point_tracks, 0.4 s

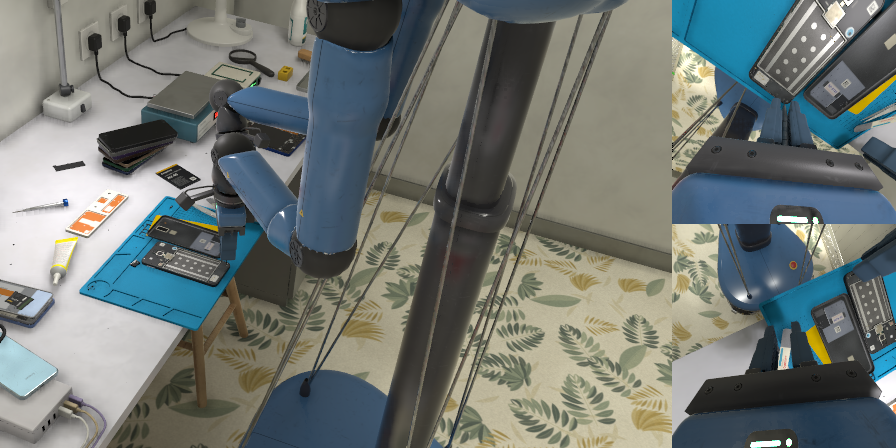R -202 -45 1612, 10 98 19, -49 22 -85, 22. L -213 52 1483, -13 80 59, -20 -60 77, 13. Base. Camera 989, 13 -80 -59
0: (232.9, 146.0, 1.589)
1: (246.1, 200.0, 1.630)
2: (234.4, 203.9, 1.595)
10: (229.7, 199.7, 1.413)
11: (225.9, 244.5, 1.496)
12: (227.4, 254.9, 1.470)
base: (0.000, 0.000, 0.000)

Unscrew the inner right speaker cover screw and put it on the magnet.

0: (232.9, 146.0, 1.589)
1: (246.0, 200.1, 1.630)
2: (234.4, 203.9, 1.595)
10: (229.5, 200.3, 1.413)
11: (232.4, 246.7, 1.495)
12: (220.5, 253.7, 1.473)
